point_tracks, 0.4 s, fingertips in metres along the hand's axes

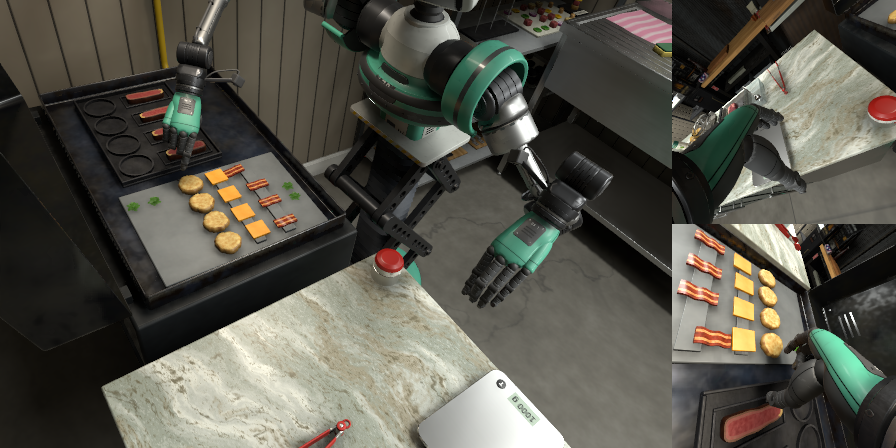R -350 -165 1176, -29 69 66, 7 70 -71, 47, tips 15 4 124, 15 89 126, 6 44 74, -10 40 66, -21 39 60. L 269 90 873, -14 68 72, 76 -40 52, 96, tips 15 12 123, 21 -106 124, 4 -106 125, -13 -107 122, -28 -104 102. Base. Camera 848, 14 -68 -72
0: (190.9, 109.5, 1.097)
1: (187.6, 144.0, 1.200)
2: (183.5, 161.5, 1.152)
3 thumb: (0.015, 0.004, 0.124)
4 index: (0.015, 0.089, 0.126)
5 middle: (0.006, 0.044, 0.074)
6 ring: (-0.010, 0.040, 0.066)
7 little: (-0.021, 0.039, 0.060)
10: (517.2, 228.4, 0.787)
11: (509.0, 260.1, 0.903)
12: (469.1, 290.4, 0.843)
13 thumb: (0.015, 0.012, 0.123)
14 index: (0.021, -0.106, 0.124)
15 middle: (0.004, -0.106, 0.125)
16 ring: (-0.013, -0.107, 0.122)
17 little: (-0.028, -0.104, 0.102)
base: (0.000, 0.000, 0.000)

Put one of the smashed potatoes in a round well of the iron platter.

0: (185.3, 120.6, 1.067)
1: (192.9, 154.8, 1.176)
2: (181.0, 172.5, 1.129)
4 index: (0.015, 0.090, 0.126)
6 ring: (-0.010, 0.040, 0.065)
7 little: (-0.021, 0.039, 0.059)
10: (517.4, 228.4, 0.787)
11: (509.0, 260.2, 0.903)
12: (469.2, 290.4, 0.843)
